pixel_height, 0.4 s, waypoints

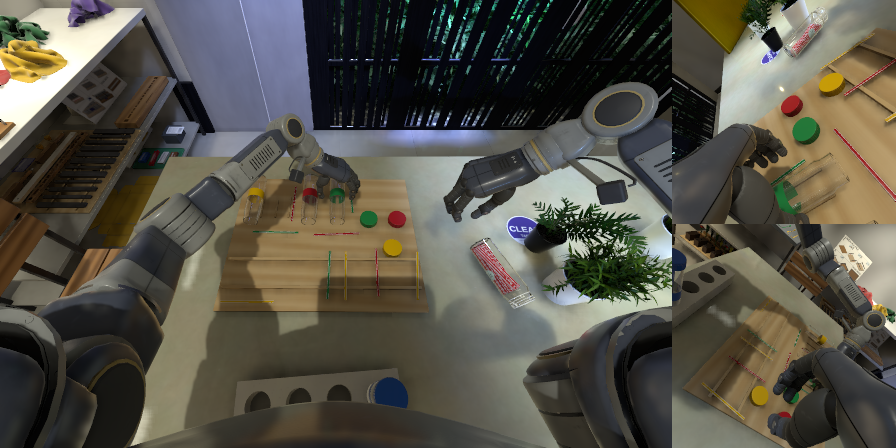R 258 418 292, -1 100 0, -100 -1 1, 21, tips 15 29 125, 24 64 125, 6 65 125, -10 40 66, -22 39 60. L 2 586 474, 1 100 0, -100 1 0, 70, tips 15 -4 124, 21 -89 126, 4 -89 125, -13 -89 121, -27 -91 109. Base. Head 0 57. Camera 669, 0 84 54, 100 0 0

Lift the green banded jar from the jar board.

R466213251500500500499t500500500i500500500m500500499r500500500l500500500 L336197069500500501490t500494500i500504500m500505500r500505500l500505501 B500500500 E500499
